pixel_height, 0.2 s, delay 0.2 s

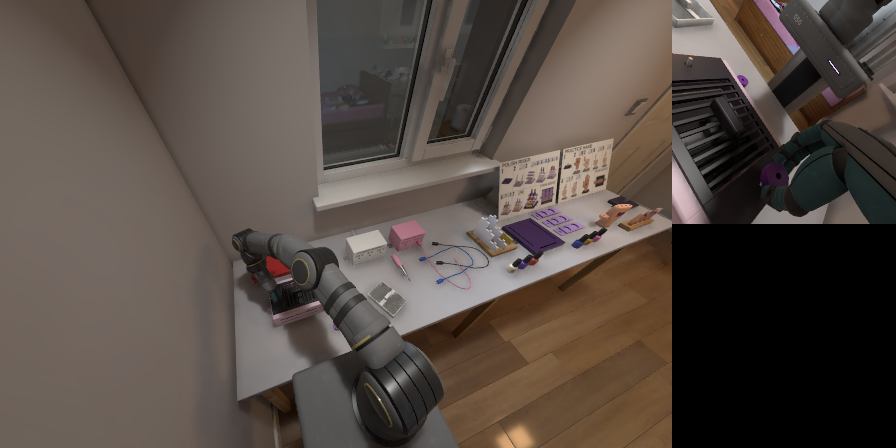R -213 716 386, 0 100 0, 56 0 -83, 21, tips 13 23 104, 20 56 105, 5 57 105. Base. Camera 819, 0 70 72, 100 0 0

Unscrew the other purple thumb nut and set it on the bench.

R273307125500512500485t502513496i499493498m500495498 B500500500
